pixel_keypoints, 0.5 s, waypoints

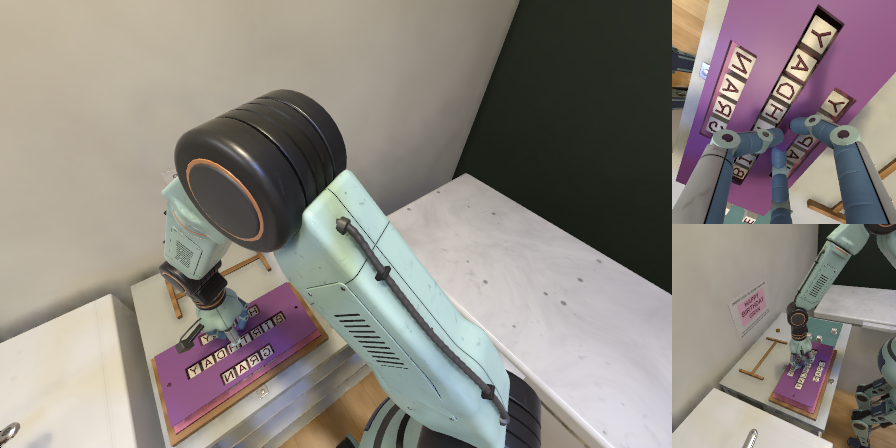R -243 255 660, 3 72 69, -57 -55 60, 17, tips 0 -9 140, 20 5 144, -20 4 144. Base. Camera 1544, 0 -68 -73

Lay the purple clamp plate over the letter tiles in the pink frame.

R382623513400666518397656504t500505497i475494487m525497487 B500500500
